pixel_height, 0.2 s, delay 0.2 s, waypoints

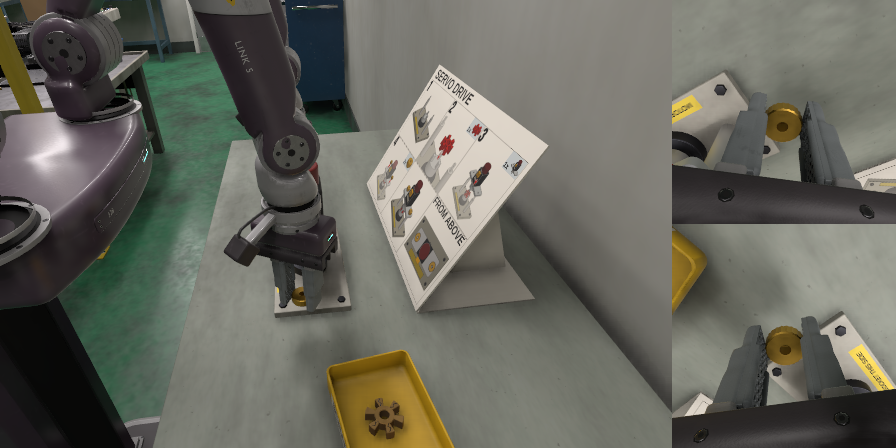R -62 403 436, -1 100 0, -92 0 39, 29. L -99 403 749, -1 100 0, 55 0 84, 29. Base. Camera 489, -2 55 83, 100 4 0

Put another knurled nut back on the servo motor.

R303245136500408501490 L294171139500499500471 B501500500
